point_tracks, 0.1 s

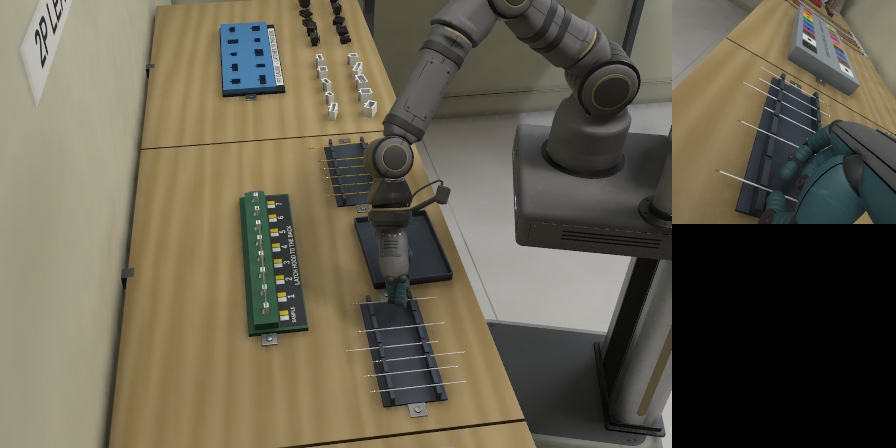R 105 113 1172, 19 76 62, -20 65 -73, 6, tips 14 26 90, 15 52 92, 5 37 61. Base. Camera 1647, 0 -78 -63
0: (391.9, 238.7, 1.097)
1: (404.6, 290.8, 1.181)
2: (402.3, 302.9, 1.162)
3: (0.014, 0.026, 0.090)
4: (0.015, 0.052, 0.092)
5: (0.005, 0.037, 0.061)
base: (0.000, 0.000, 0.000)

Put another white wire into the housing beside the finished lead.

0: (392.2, 232.5, 1.089)
1: (405.0, 285.5, 1.174)
2: (402.7, 297.6, 1.155)
3: (0.014, 0.025, 0.091)
5: (0.005, 0.037, 0.062)
